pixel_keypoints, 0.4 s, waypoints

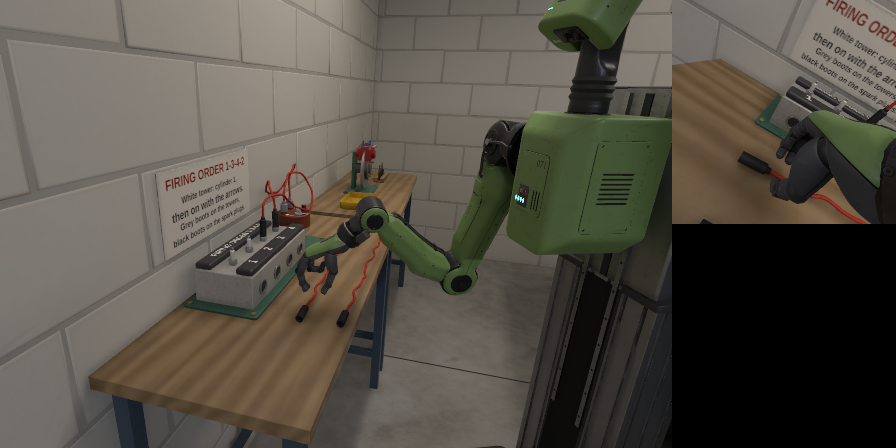R -50 150 972, -14 97 21, -97 -18 18, 28, tips 15 25 124, 24 69 125, 7 69 125, -10 40 66. Base. Camera 516, 3 -95 -32

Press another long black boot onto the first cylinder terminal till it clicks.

R483525501485599500468594499t500500500r500500499 B500500500
